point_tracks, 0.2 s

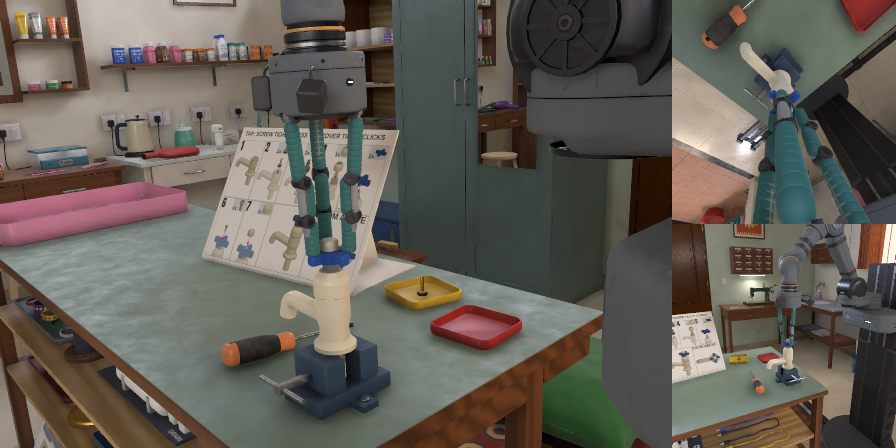R -8 16 674, 7 97 23, 76 -20 62, 31. Base. Camera 365, -6 -97 -24
0: (320.0, 129.0, 0.646)
1: (309.6, 242.6, 0.658)
2: (344.9, 232.8, 0.689)
base: (0.000, 0.000, 0.000)

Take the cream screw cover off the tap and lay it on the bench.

0: (320.0, 129.1, 0.646)
1: (313.2, 241.7, 0.661)
2: (341.6, 233.8, 0.686)
